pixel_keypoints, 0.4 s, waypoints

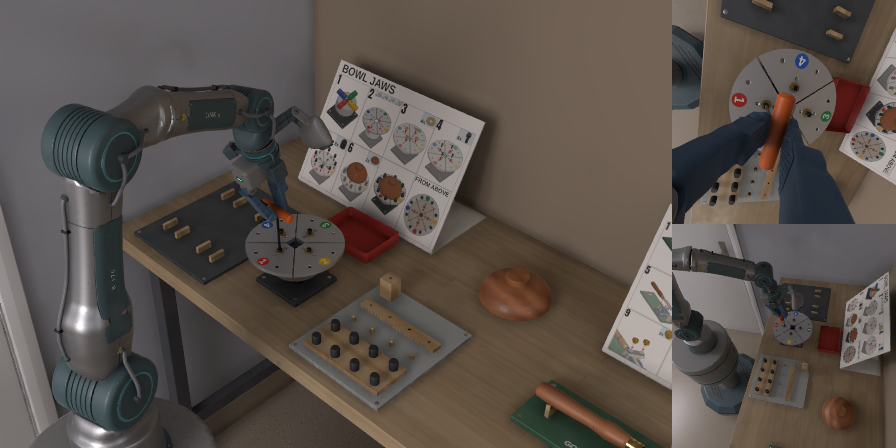R -109 -32 1763, 19 68 71, 70 -60 38, 16. Base. Camera 1202, -1 -81 -59

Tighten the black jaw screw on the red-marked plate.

R426399508439478503449475493 B500500500
